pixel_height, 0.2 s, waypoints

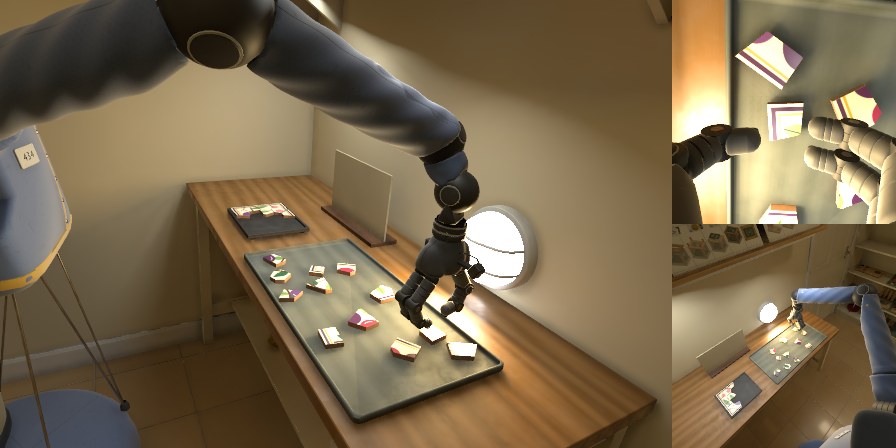R 227 471 716, 0 100 0, -87 0 -50, 41, tips 0 -33 159, 15 31 160, -15 31 160. Base. Camera 519, 3 37 93, 100 -7 0

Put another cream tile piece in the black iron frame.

R433319043499499499499t500500500i500500500m500500500 B500500500
